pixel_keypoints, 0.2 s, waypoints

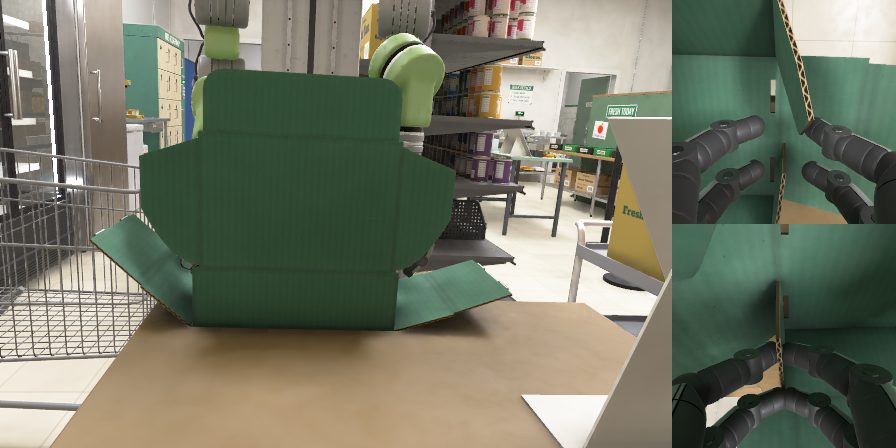R -168 45 608, 0 88 -47, 100 4 8, 0, tips 19 -8 144, 18 4 143, -18 5 143, -18 -5 143. L 76 52 680, -6 98 21, 100 4 8, 27, tips 18 21 147, 18 -21 146, -18 -22 147, -18 22 147. Base. Camera 253, 5 -98 -21

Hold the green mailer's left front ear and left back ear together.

R376438499357559501373560501t500517490i498476486m500476486r500523486 L560426499568555499539555500t500498500i500502500m500502500r500497500 B500500500
